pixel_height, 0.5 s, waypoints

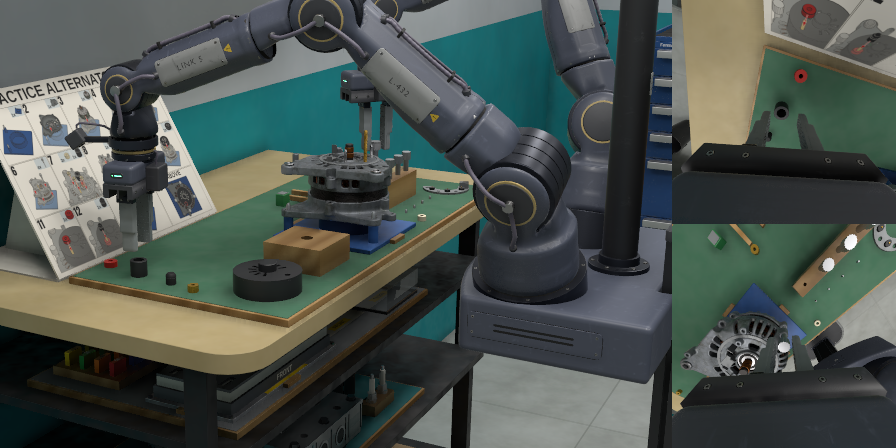R 69 396 1841, 0 100 0, 93 0 38, 23. L -286 480 1560, 0 100 0, 28 0 96, 38. Base. Camera 547, 0 28 96, 100 -1 0

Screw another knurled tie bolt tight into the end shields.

R378126176500486501507 L137237067 B500500500
